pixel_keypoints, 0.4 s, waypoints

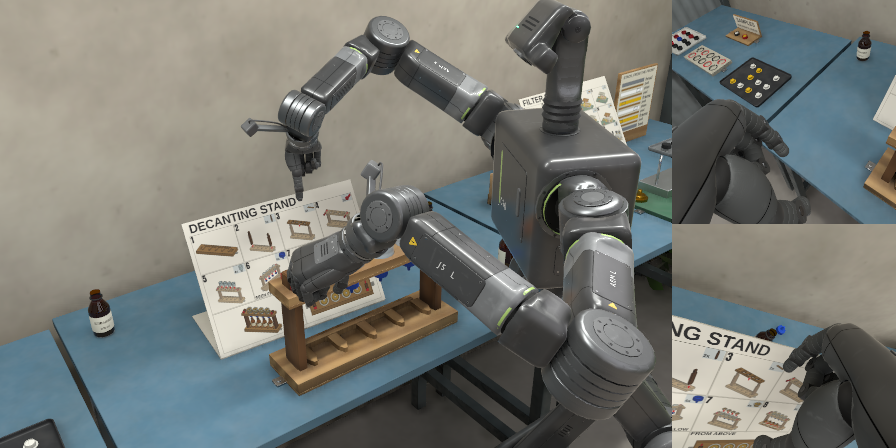R -82 -80 1454, 4 89 45, -11 -45 89, 44, tips 15 6 124, 15 87 126, 6 43 74, -10 40 66, -22 39 59. L -26 100 1048, 1 61 79, 100 -6 4, 27, tips 16 -18 125, 16 -76 126, 7 -44 74, -10 -40 66, -21 -39 60. Base. Camera 910, -4 -89 -45

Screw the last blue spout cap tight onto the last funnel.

R456358518463441525461428513t500512500i500488500m500500500l501501499 L480527500498594500465597500t499503500i499498500m500500500r500500500l500500500 B500500500
